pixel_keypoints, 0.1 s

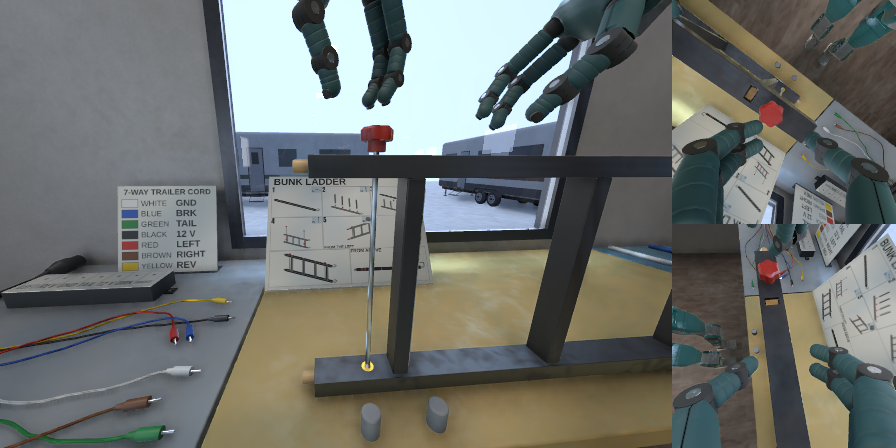R 197 -126 246, -53 77 34, 4 -38 92, 56, tips 0 -37 145, 12 36 146, -12 36 146. L 21 -142 229, 1 96 29, -79 19 -59, 45, tips 0 32 146, 12 -31 147, -12 -31 147. Base. Head 0 14. Camera 296, 0 -97 -24

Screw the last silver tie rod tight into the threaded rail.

R785150527730336515669343526t500500500i500500500m500500500 L540109537516288488554311531t500501500i500500500m500500500 B500500500 E499501
